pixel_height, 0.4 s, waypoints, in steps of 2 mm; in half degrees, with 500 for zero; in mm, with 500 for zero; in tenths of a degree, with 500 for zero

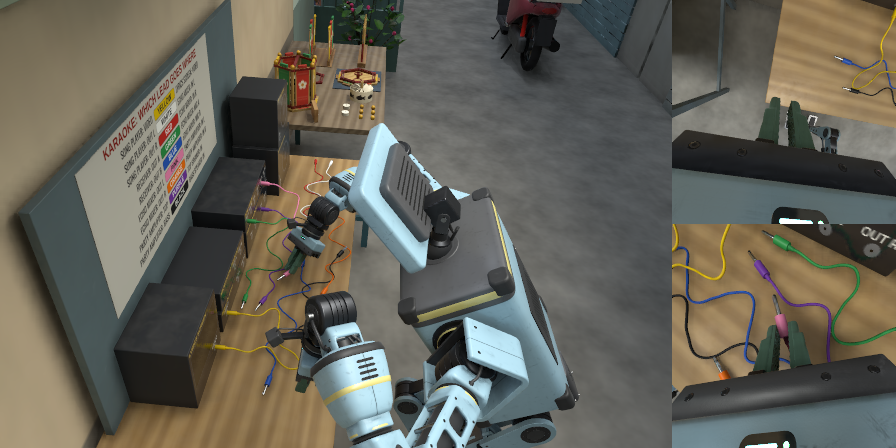R -95 1099 1220, -47 78 -41, -65 0 76, 13. L -30 875 640, -23 97 2, 9 0 100, 12. Base. Camera 1934, 2 60 80, 100 -4 0

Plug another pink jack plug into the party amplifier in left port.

R300235432499554500487 L301381529 B500500500
